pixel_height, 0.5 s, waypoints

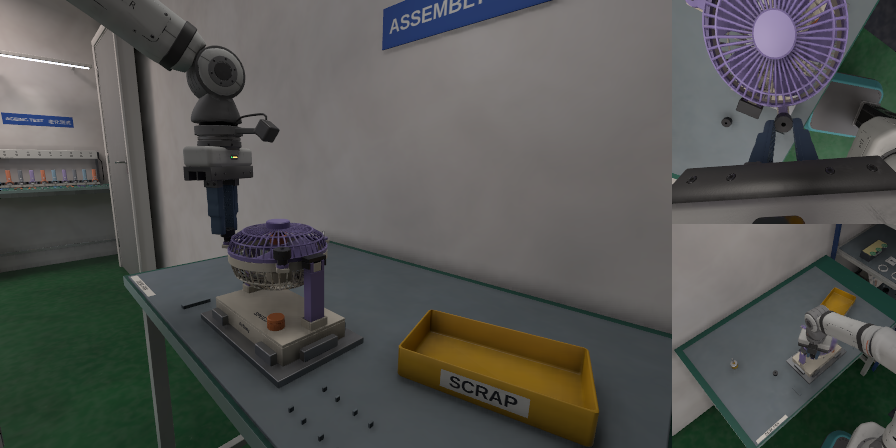R -178 105 521, 0 100 -1, -29 0 -96, 21. Base. Camera 275, 0 19 98, 100 -1 0

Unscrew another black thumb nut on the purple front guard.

R223224170500435501514 B499500500
